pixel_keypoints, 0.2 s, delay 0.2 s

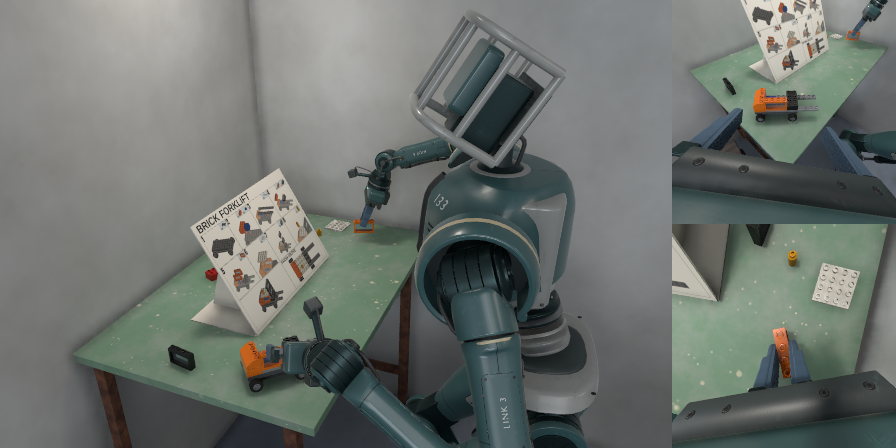R 86 -9 1737, -32 85 41, 1 -43 90, 15. L -58 227 1002, -29 11 95, 96 6 28, 110. Base. Camera 802, -3 -90 -43

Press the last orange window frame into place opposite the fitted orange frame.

R530447446517502450516498443 L484699500 B500500500
